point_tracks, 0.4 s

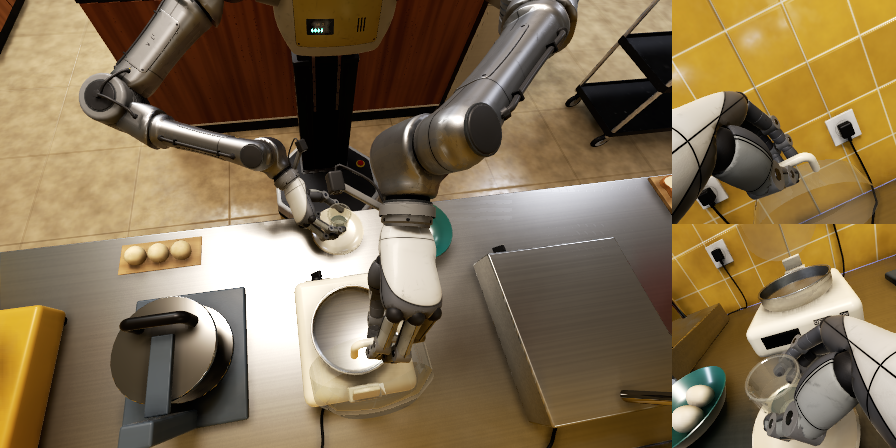R 8 -11 781, 81 30 51, -6 90 -44, 42, tips 14 20 134, 26 77 135, 7 79 135, -11 47 60. L 52 145 397, -18 83 53, -15 -56 81, 5, tips 17 -43 134, 26 -65 135, 7 -62 135, -11 -44 66. Camera 778, 4 -43 -90
0: (296.0, 202.7, 0.720)
1: (338.8, 207.8, 0.794)
2: (337.4, 230.1, 0.767)
3: (0.014, 0.020, 0.134)
4: (0.026, 0.077, 0.135)
5: (0.007, 0.079, 0.135)
6: (-0.011, 0.047, 0.060)
10: (404.7, 265.9, 0.333)
11: (373.6, 329.3, 0.407)
12: (378.8, 346.2, 0.386)
13: (0.017, -0.043, 0.134)
14: (0.026, -0.065, 0.135)
15: (0.007, -0.062, 0.135)
16: (-0.011, -0.044, 0.066)

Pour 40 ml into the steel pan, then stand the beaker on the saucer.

0: (296.6, 206.0, 0.736)
1: (338.3, 213.3, 0.807)
2: (337.3, 230.0, 0.786)
3: (0.016, 0.042, 0.129)
4: (0.025, 0.067, 0.133)
5: (0.006, 0.068, 0.132)
10: (405.2, 265.3, 0.332)
11: (374.4, 330.5, 0.404)
12: (378.6, 344.1, 0.388)
13: (0.017, -0.047, 0.133)
14: (0.026, -0.064, 0.134)
15: (0.007, -0.060, 0.134)
16: (-0.011, -0.045, 0.066)
